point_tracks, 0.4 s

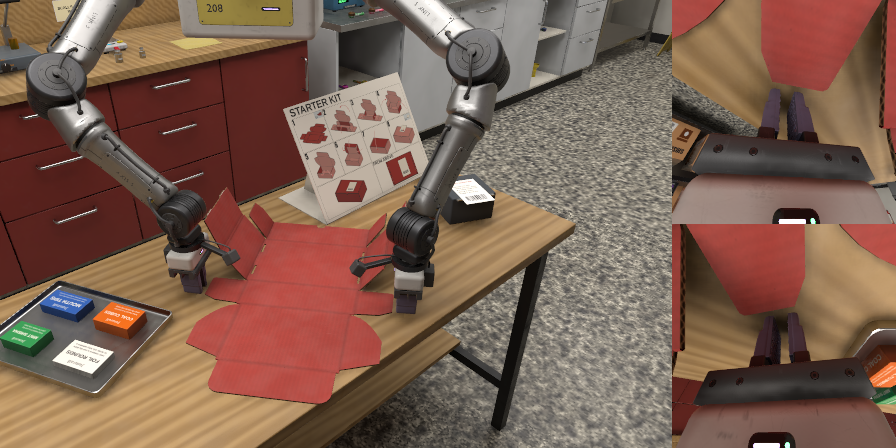R -297 126 1164, 1 84 54, -18 53 -83, 13. L 141 160 1109, 0 85 53, 11 -53 84, 13. Base. Camera 740, 0 -85 -53
0: (185.2, 235.4, 1.099)
1: (197.1, 278.0, 1.178)
2: (190.9, 287.8, 1.150)
10: (409.4, 253.8, 1.045)
11: (405.2, 297.3, 1.123)
12: (405.2, 308.2, 1.095)
base: (0.000, 0.000, 0.000)

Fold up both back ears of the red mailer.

0: (190.1, 238.4, 1.091)
1: (202.7, 278.4, 1.175)
2: (196.7, 289.0, 1.148)
10: (402.5, 256.3, 1.040)
11: (398.9, 297.0, 1.124)
12: (398.6, 308.6, 1.097)
